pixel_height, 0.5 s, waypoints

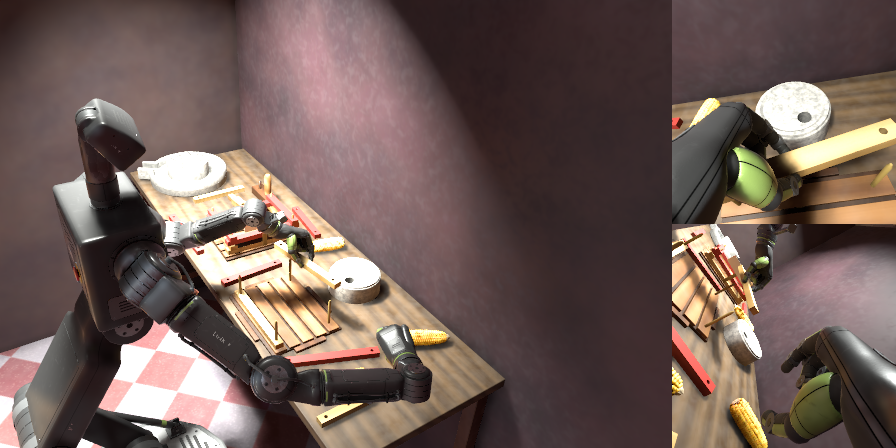R 182 995 1019, 18 73 66, -45 -54 72, 30, tips 15 16 124, 15 78 125, 6 44 74, -10 40 66, -21 39 60. L -45 1018 1390, 34 88 -34, -71 0 -70, 11, tips 15 -29 124, 15 -65 125, 6 -45 63, -10 -42 56, -22 -42 51. Base. Camera 1175, 3 53 84, 100 -5 0

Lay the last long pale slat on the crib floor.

R390345180500500500501t500500500i500500500m500500499r500500500l501500500 L308269133499523500489t501490498i501510497m500500501r500500500l500500500 B500500500
